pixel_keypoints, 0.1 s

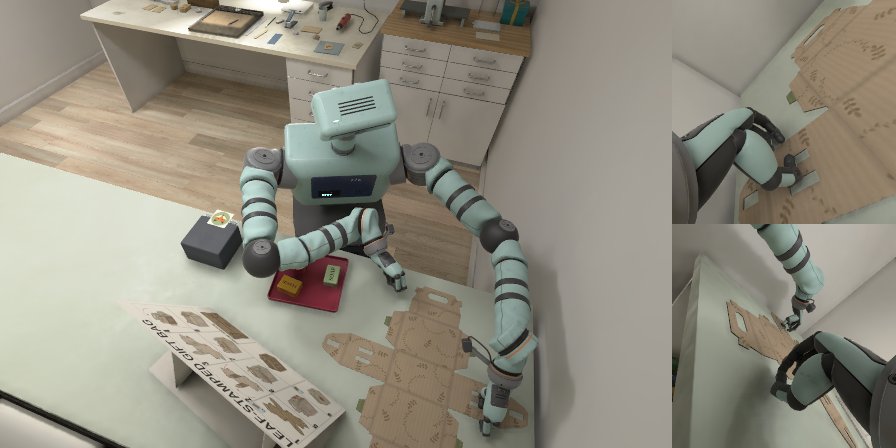R 162 177 981, 18 87 46, 45 34 -83, 0, tips 14 33 90, 17 42 91, 5 36 58. L 316 418 802, -2 65 76, 20 -74 64, 11, tips 14 -23 90, 14 -56 91, 5 -37 55. Base. Camera 872, 2 -65 -76

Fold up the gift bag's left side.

R554542500t500502499i500498499m500500500 L661758501642776495643790504t501494498i501508497m500500499 B500500500
